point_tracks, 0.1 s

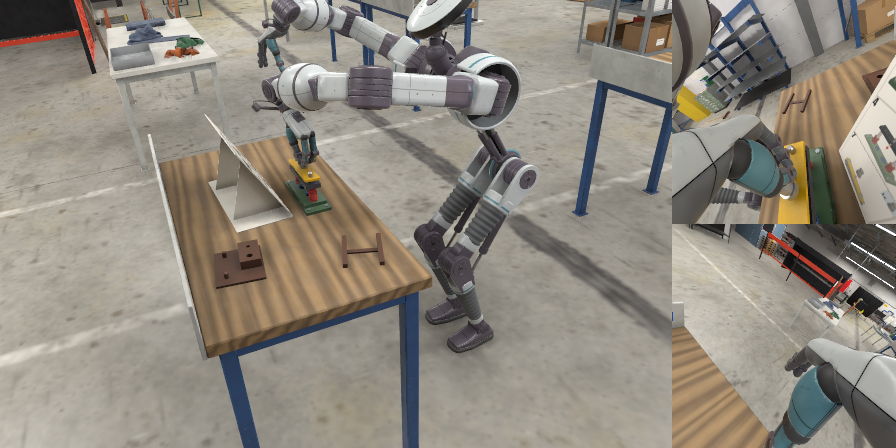R -256 -634 2163, 8 86 51, -64 -35 69, 119, tips 21 -14 152, 30 130 154, 6 130 155. L -109 -216 1811, 9 85 52, -69 -33 65, 0, tips 34 -57 150, 33 -73 154, 9 -70 152. Base. Camera 894, -8 -85 -52
0: (266.8, 33.9, 2.102)
1: (280.9, 67.5, 2.115)
2: (261.6, 62.4, 2.211)
3: (0.021, -0.014, 0.152)
4: (0.030, 0.130, 0.154)
5: (0.006, 0.130, 0.155)
10: (298.2, 124.9, 1.748)
11: (300.7, 157.8, 1.817)
12: (304.6, 159.3, 1.804)
13: (0.034, -0.057, 0.150)
14: (0.033, -0.073, 0.154)
15: (0.009, -0.070, 0.152)
base: (0.000, 0.000, 0.000)

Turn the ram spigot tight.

0: (267.0, 33.8, 2.103)
1: (281.2, 67.3, 2.116)
2: (261.9, 62.3, 2.212)
10: (299.3, 124.1, 1.750)
11: (301.3, 157.0, 1.820)
12: (305.7, 158.7, 1.805)
13: (0.024, -0.046, 0.152)
14: (0.033, -0.075, 0.154)
15: (0.009, -0.076, 0.153)
